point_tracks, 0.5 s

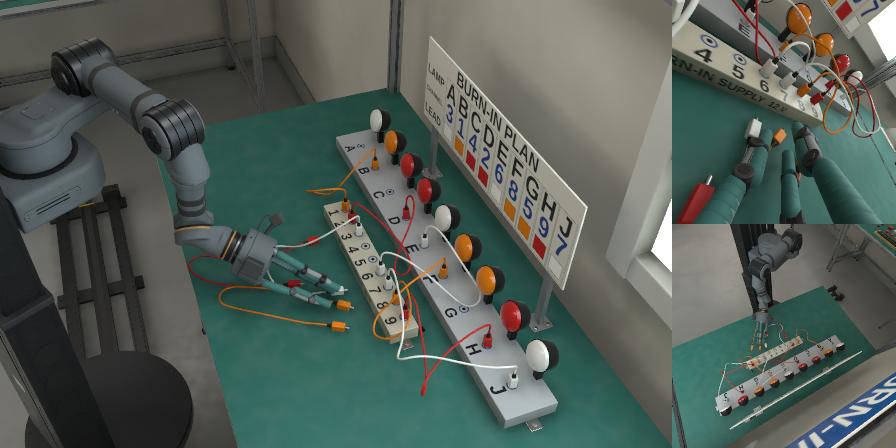R -14 138 1479, 89 43 13, 39 -60 -70, 30. Base. Camera 1945, -2 -73 -68
0: (274.2, 265.9, 1.464)
1: (323.3, 297.9, 1.496)
2: (332.8, 284.6, 1.461)
base: (0.000, 0.000, 0.000)

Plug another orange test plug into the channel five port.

0: (281.2, 264.5, 1.473)
1: (328.6, 299.7, 1.499)
2: (337.9, 287.2, 1.462)
